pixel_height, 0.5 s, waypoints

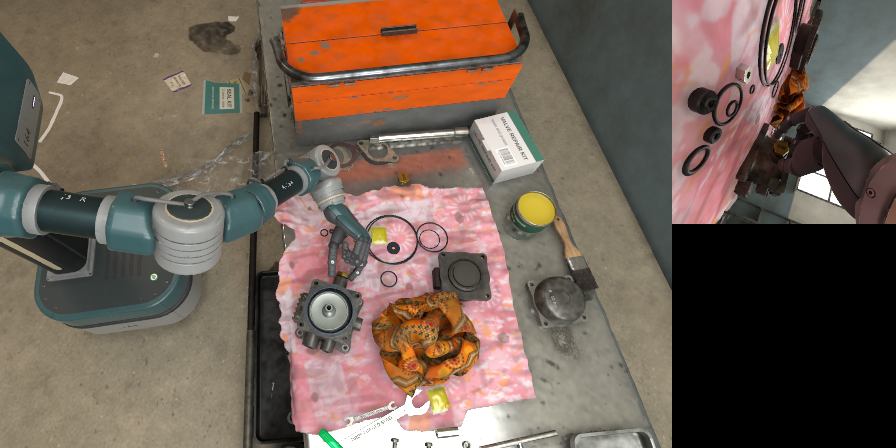R 27 809 256, -25 42 -87, 96 0 -28, 13, tips 2 27 125, 28 66 126, 6 45 75, -10 41 67, -21 40 60. Camera 862, 1 91 41, 100 -2 0

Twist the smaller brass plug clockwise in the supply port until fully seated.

R342271054500500500487t505513499i498487498m500500500r500500500l500500500
